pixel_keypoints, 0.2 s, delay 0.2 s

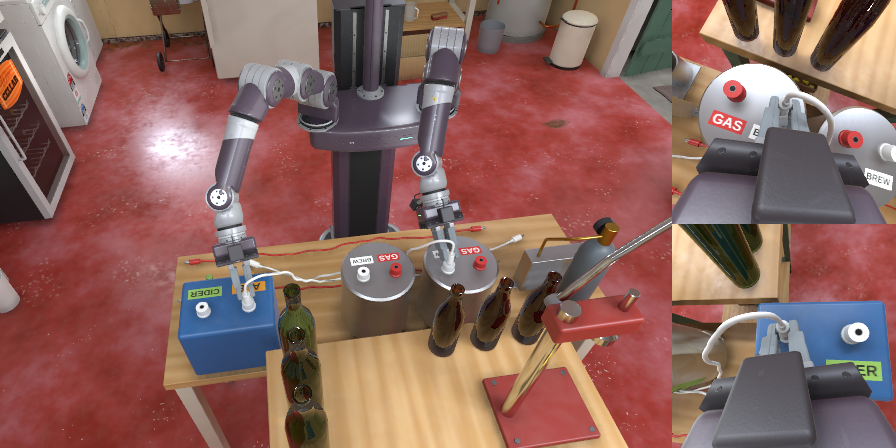R -206 157 1078, 23 97 5, -95 23 -21, 17. L 271 72 1132, 24 97 3, -94 24 -22, 17. Base. Camera 1860, -1 -69 -72

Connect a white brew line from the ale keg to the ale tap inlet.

R397524499414598498406601501 L598479511606552513614549510 B500500500
